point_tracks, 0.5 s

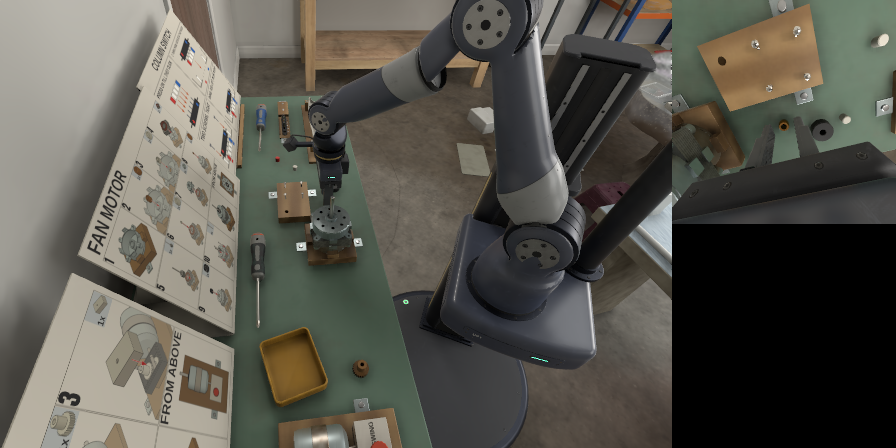R -23 -69 899, -5 67 74, -14 -74 66, 30. Base. Camera 652, 5 -66 -75
0: (327.5, 154.6, 0.810)
1: (326.9, 201.8, 0.883)
2: (324.5, 187.4, 0.916)
base: (0.000, 0.000, 0.000)

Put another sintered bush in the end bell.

0: (327.7, 157.9, 0.817)
1: (327.0, 204.5, 0.889)
2: (324.6, 190.1, 0.922)
